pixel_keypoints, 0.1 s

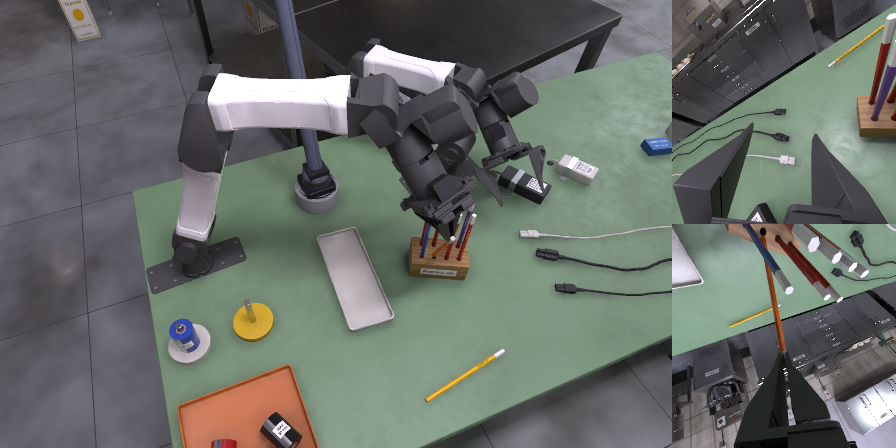R 177 15 734, 52 81 28, 82 -56 10, 6. L 350 -59 877, 36 93 -9, -79 35 50, 75. Camera 1620, -1 -62 -78

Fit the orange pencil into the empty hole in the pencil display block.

R572416515604515511613504510 L657367500
